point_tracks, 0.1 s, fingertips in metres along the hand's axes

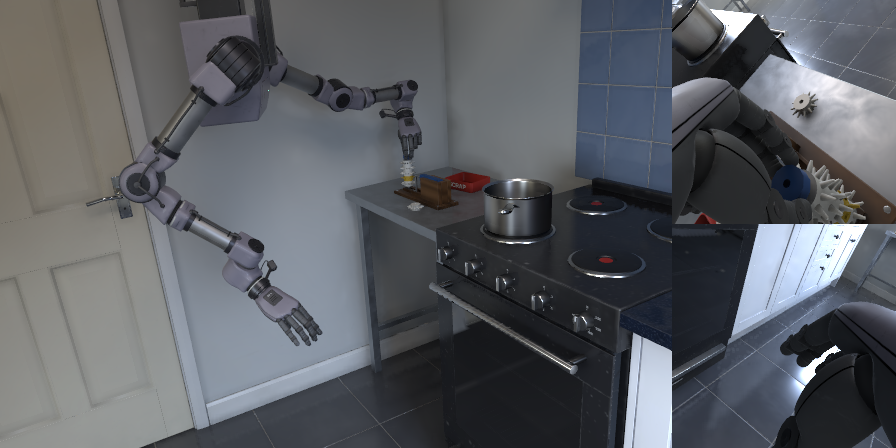R -89 272 1436, 41 82 39, 66 3 -75, 96, tips 15 -12 123, 26 105 124, 5 106 125, -16 106 122, -40 102 103. L 265 -259 2095, 10 94 33, -10 -32 94, 26, tips 15 -24 124, 22 -65 125, 5 -66 125, -11 -40 66, -27 -37 60. Camera 1476, -10 -94 -33
0: (279.5, 292.5, 1.388)
1: (286.9, 324.8, 1.479)
2: (314.5, 332.8, 1.392)
3 thumb: (0.015, -0.012, 0.123)
4 index: (0.026, 0.105, 0.124)
5 middle: (0.005, 0.106, 0.125)
6 ring: (-0.016, 0.106, 0.122)
7 little: (-0.040, 0.102, 0.103)
10: (403.8, 122.2, 2.055)
11: (404.4, 152.9, 2.117)
12: (407.1, 155.4, 2.073)
13 thumb: (0.015, -0.024, 0.124)
14 index: (0.022, -0.065, 0.125)
15 middle: (0.005, -0.066, 0.125)
16 ring: (-0.011, -0.040, 0.066)
17 little: (-0.027, -0.037, 0.060)

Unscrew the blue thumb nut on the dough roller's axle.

10: (403.8, 122.2, 2.055)
11: (404.5, 152.9, 2.116)
12: (407.1, 155.4, 2.074)
13 thumb: (0.015, -0.023, 0.124)
14 index: (0.022, -0.062, 0.125)
15 middle: (0.005, -0.062, 0.125)
16 ring: (-0.011, -0.040, 0.065)
